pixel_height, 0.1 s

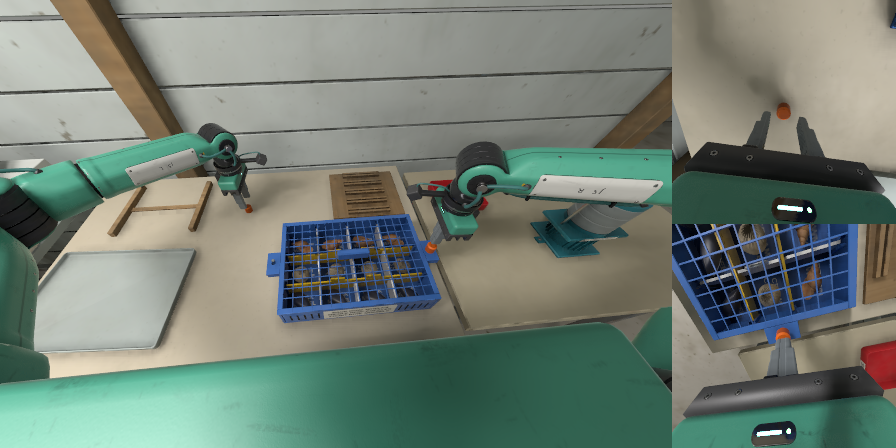R 243 451 306, 0 100 0, -3 0 100, 0. L -296 523 506, -1 100 0, 4 0 -100, 40. Base. Camera 577, 0 79 61, 100 0 0

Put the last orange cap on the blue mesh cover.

R434220154500500500540 L246204029 B500500500
